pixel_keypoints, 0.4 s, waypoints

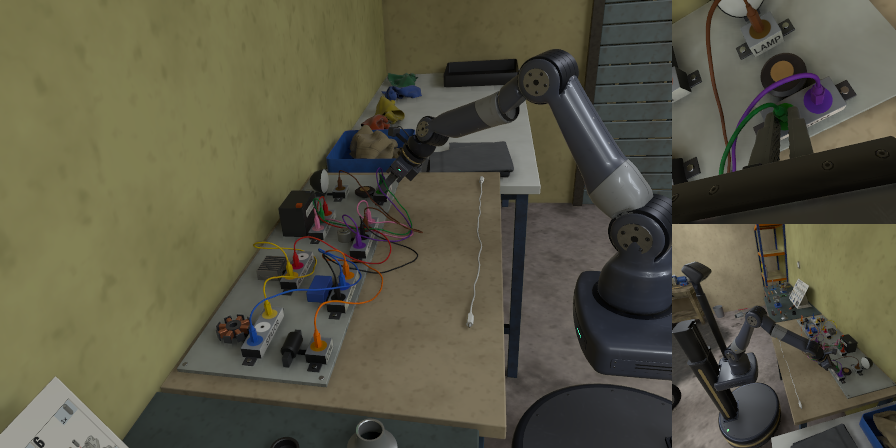R 136 -105 1543, -51 59 63, 44 -45 78, 12. Base. Camera 684, -11 -88 -46

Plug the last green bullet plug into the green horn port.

R572401500544448496550438504 B500500500
